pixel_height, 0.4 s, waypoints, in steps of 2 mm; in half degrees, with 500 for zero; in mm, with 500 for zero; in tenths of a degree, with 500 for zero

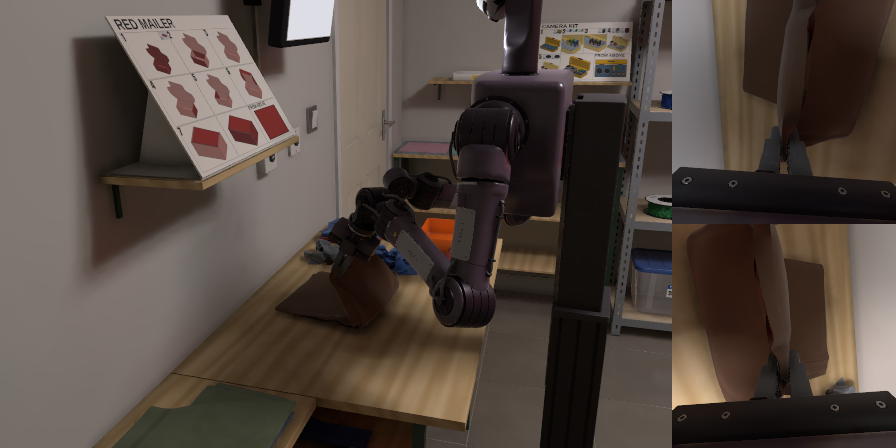R 51 577 1513, -45 88 14, -79 -46 40, 10. L -7 577 1384, -40 88 25, 82 47 -33, 7. Base. Camera 1512, -1 32 95, 100 2 0

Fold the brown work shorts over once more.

R355248468500500500496 L333267468500500500499 B500500500
